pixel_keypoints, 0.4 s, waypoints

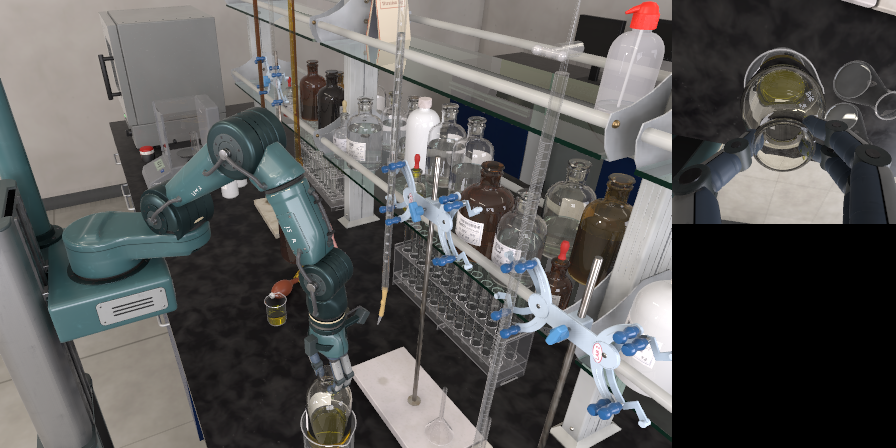R -14 272 891, 0 86 50, 68 37 -64, 27, tips 0 -22 122, 10 20 123, -10 18 123. Camera 917, -1 -86 -50

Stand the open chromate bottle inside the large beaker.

R490683529486748522497764533t500532482i500471487m500472486
